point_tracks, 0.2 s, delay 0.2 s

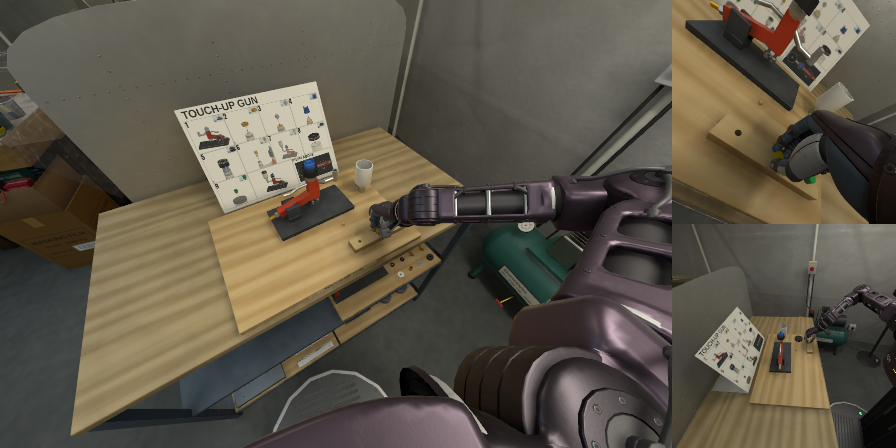R 117 16 610, 0 64 77, -42 -70 58, 5, tips 13 30 104, 20 49 106, 5 47 105, -8 34 53, -17 33 47. Base. Camera 1379, 0 -64 -77
0: (385.4, 197.1, 0.517)
1: (380.3, 232.3, 0.603)
2: (375.5, 225.8, 0.617)
3: (0.013, 0.030, 0.104)
4: (0.020, 0.049, 0.106)
5: (0.005, 0.047, 0.105)
6: (-0.008, 0.034, 0.053)
7: (-0.017, 0.033, 0.047)
base: (0.000, 0.000, 0.000)

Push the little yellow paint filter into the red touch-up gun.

0: (385.6, 195.6, 0.514)
1: (380.0, 230.6, 0.601)
2: (376.0, 225.3, 0.613)
3: (0.013, 0.037, 0.102)
4: (0.019, 0.044, 0.104)
5: (0.005, 0.043, 0.103)
6: (-0.008, 0.034, 0.049)
7: (-0.017, 0.033, 0.045)
